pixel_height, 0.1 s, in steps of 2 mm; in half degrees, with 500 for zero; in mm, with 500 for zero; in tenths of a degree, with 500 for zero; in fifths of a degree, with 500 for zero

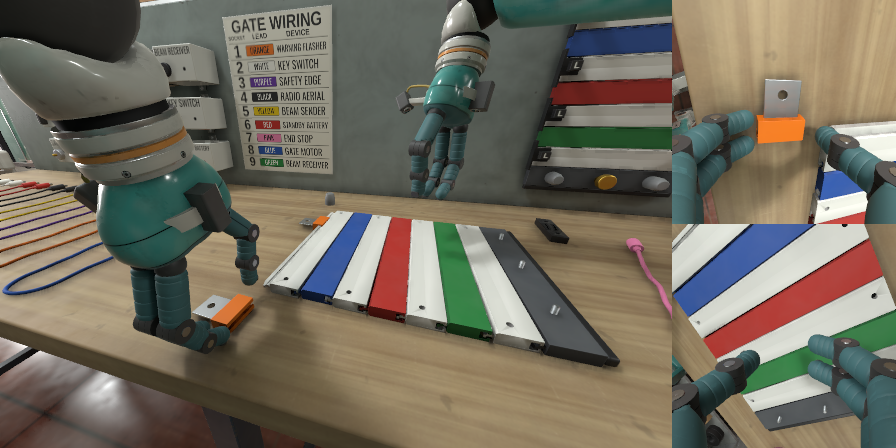R 131 90 335, -18 96 -19, 68 26 68, 38, tips 0 -28 146, 12 27 146, -12 27 146. L -109 169 193, 8 97 25, 29 -26 92, 49, tips 0 34 146, 12 -32 147, -12 -32 147. Base. Head 0 24. Camera 1056, 0 41 91, 100 0 0

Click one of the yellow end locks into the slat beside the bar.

R427186483500500500499t500501499i500500500m500499500 L232294444503501498499t500500500i500500500m500500500 E499500
